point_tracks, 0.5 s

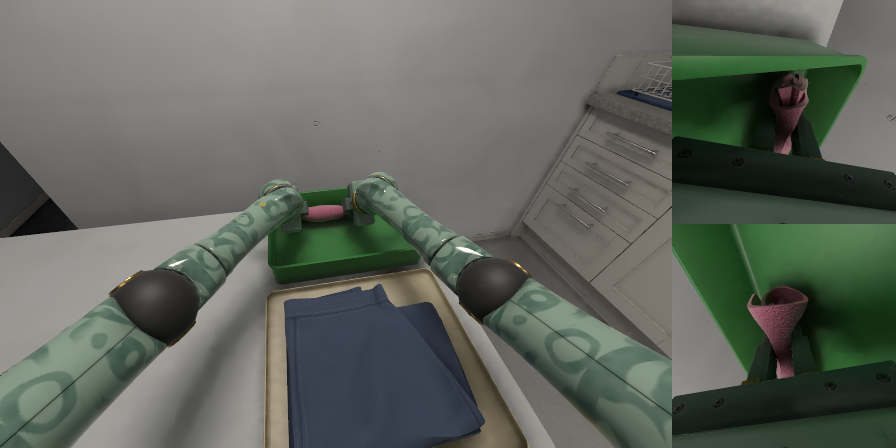R 43 -39 766, -21 13 97, 13 99 -10, 16. L -116 -25 749, -1 10 100, -12 -99 9, 17. Base. Head -6 42. Camera 524, 0 -74 -67
0: (362.8, 201.0, 0.650)
1: (349.1, 203.4, 0.768)
2: (350.7, 215.7, 0.764)
10: (287.3, 207.7, 0.629)
11: (293.6, 207.8, 0.751)
12: (295.0, 220.6, 0.747)
base: (0.000, 0.000, 0.000)
head: (-0.104, 0.732)

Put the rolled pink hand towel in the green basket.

0: (362.3, 202.7, 0.658)
1: (348.9, 205.0, 0.776)
2: (350.3, 215.4, 0.773)
10: (287.2, 208.8, 0.636)
11: (293.5, 209.3, 0.757)
12: (294.7, 219.8, 0.755)
head: (-0.105, 0.734)
